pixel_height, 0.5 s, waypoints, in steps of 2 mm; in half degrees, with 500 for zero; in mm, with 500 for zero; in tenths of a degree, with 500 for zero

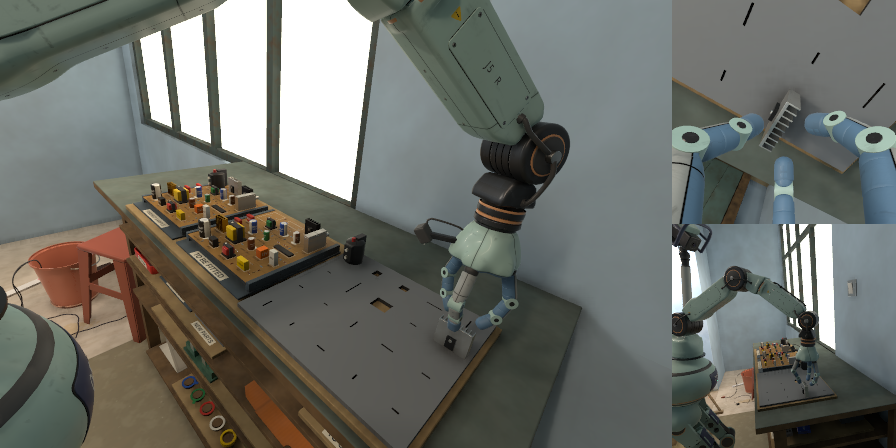R 224 314 386, -7 99 -8, 68 10 73, 41, tips 0 -28 147, 25 14 147, -25 14 146. Base. Camera 1197, 4 42 91, 100 -9 0

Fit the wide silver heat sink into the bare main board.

R459323432500500500493t500503500i497498500m504498500 B500500500
